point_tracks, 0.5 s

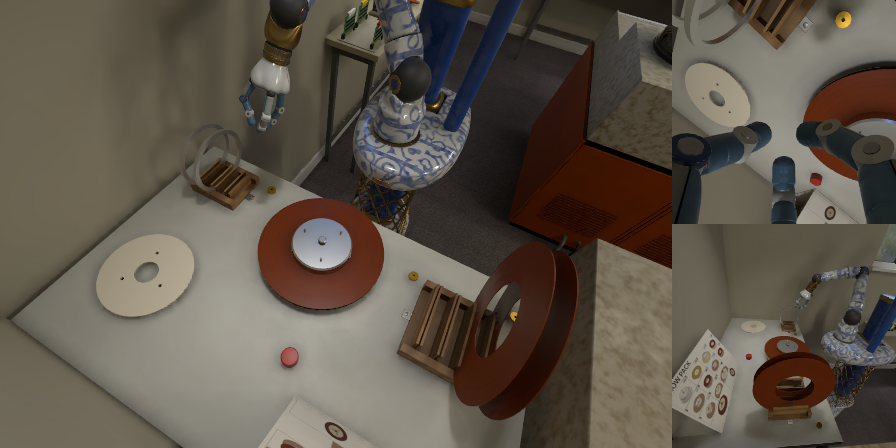R -185 -244 769, -36 74 56, 91 42 3, 22, tips 0 -19 146, 17 10 147, -17 9 147. Base. Camera 810, 8 -56 -82
0: (271.2, 73.1, 0.702)
1: (250.9, 119.1, 0.769)
2: (266.9, 126.6, 0.770)
3: (0.000, -0.019, 0.146)
4: (0.017, 0.010, 0.147)
5: (-0.017, 0.009, 0.147)
base: (0.000, 0.000, 0.000)

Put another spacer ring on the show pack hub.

0: (227.0, 69.4, 0.766)
1: (220.7, 116.2, 0.838)
2: (234.4, 120.7, 0.829)
3: (0.000, -0.020, 0.147)
4: (0.016, 0.009, 0.147)
